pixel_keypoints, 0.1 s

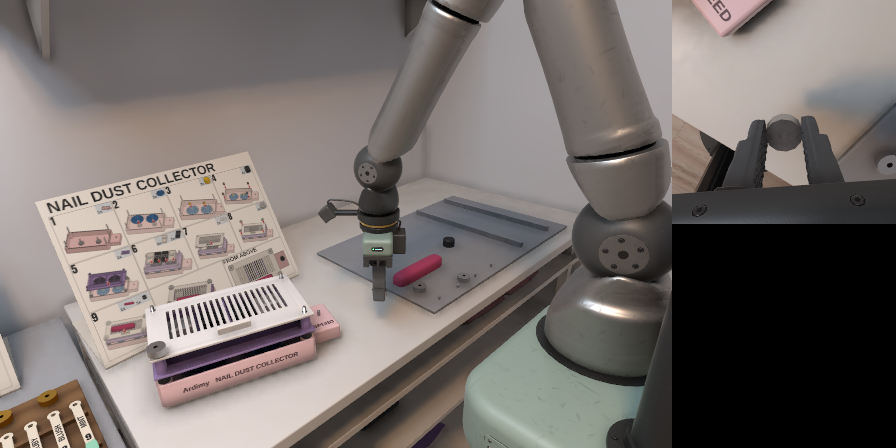R 77 115 785, 5 92 39, 12 -39 91, 26. Base. Camera 492, -5 -92 -39

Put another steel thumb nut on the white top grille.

R524487496528584512524576482 B500500500
